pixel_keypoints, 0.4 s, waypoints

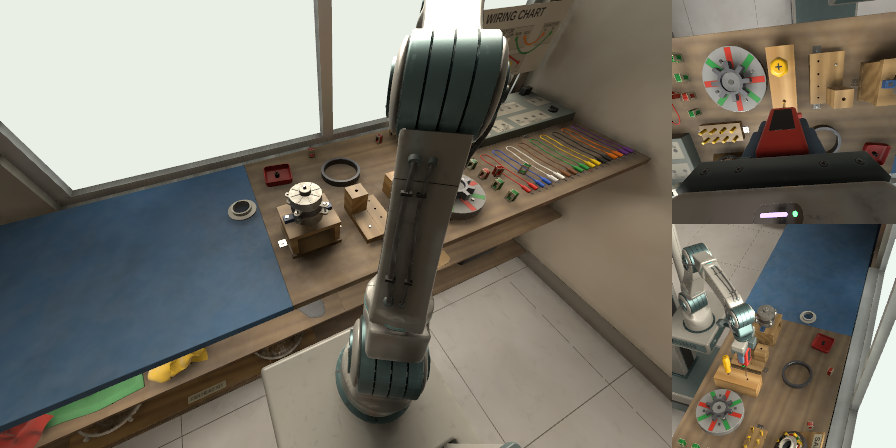R 203 -241 640, 3 68 74, -92 31 -25, 42. Camera 576, 0 -65 -76

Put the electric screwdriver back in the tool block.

R586300552583369542567376547
